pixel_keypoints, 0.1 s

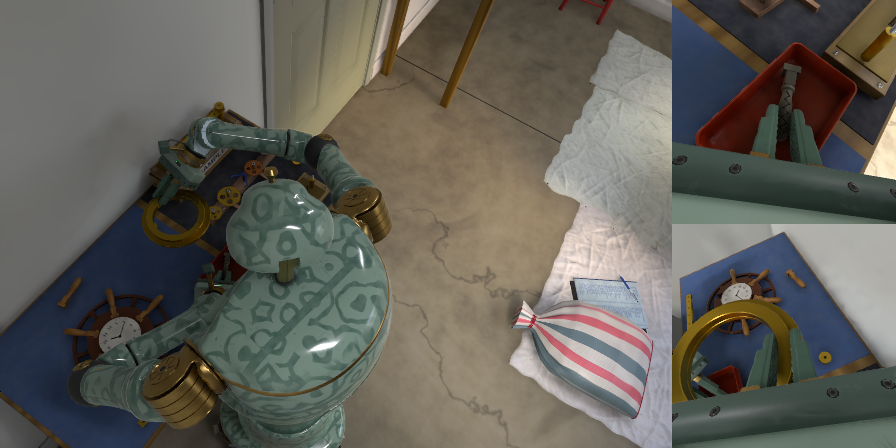R -447 -69 1315, -63 75 22, -69 -66 28, 15. L -313 145 1442, -3 -35 94, 99 10 7, 14. Base. Camera 1396, 10 -47 -88

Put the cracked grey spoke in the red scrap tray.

R352404500327462501323455498 L381608506392578505385577506 B500500500
